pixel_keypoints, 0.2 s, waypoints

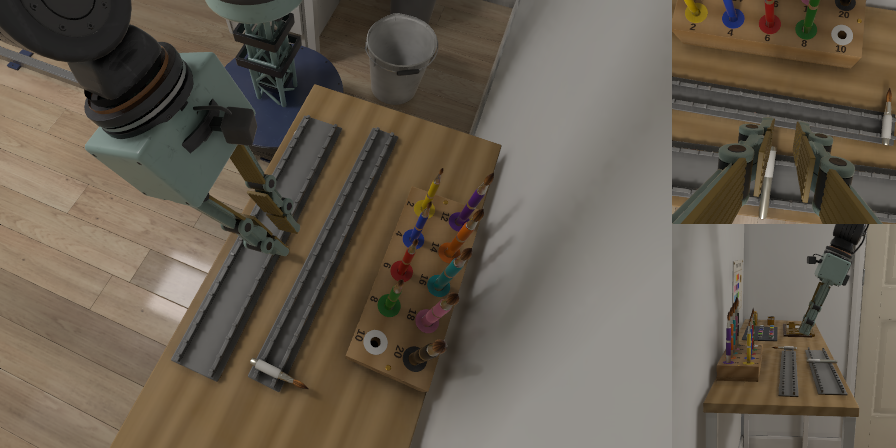R -79 10 534, 34 49 80, -38 85 -36, 23. Camera 1427, -1 -39 -92

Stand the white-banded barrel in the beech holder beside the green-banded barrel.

R397432512441484524427524525
